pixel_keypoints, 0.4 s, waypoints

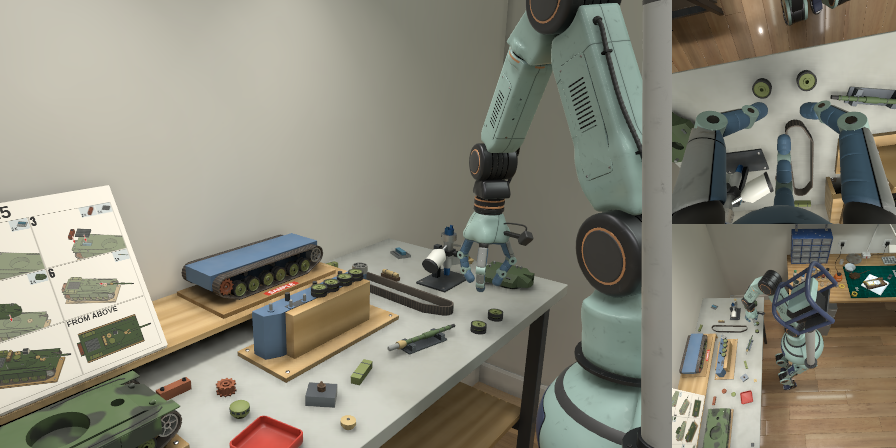R 308 118 1132, 0 96 27, -99 4 -14, 43, tips 0 -30 146, 25 15 146, -26 15 146. Base. Camera 530, 0 -96 -28

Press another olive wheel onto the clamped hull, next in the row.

R663522516674600517643604515t500500500i500500500m500500501 B500500500
